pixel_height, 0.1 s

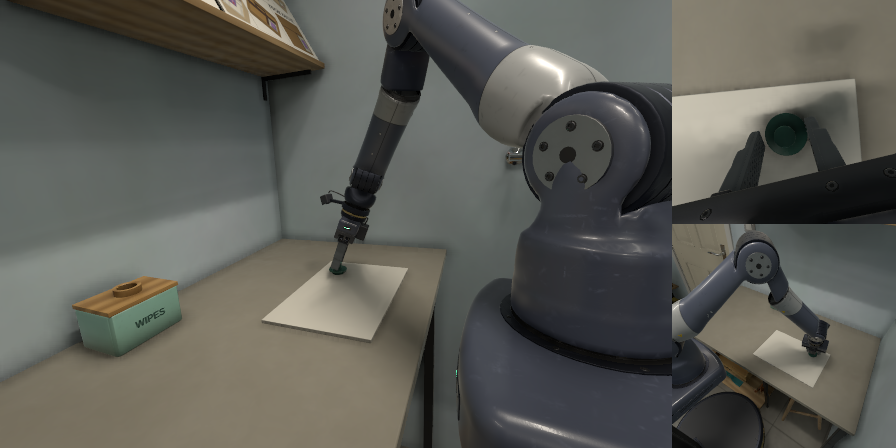R -10 280 786, -35 93 7, 20 0 98, 44. Base. Camera 321, -1 23 97, 100 5 0

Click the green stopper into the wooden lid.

R337261039500500500500 B500500500
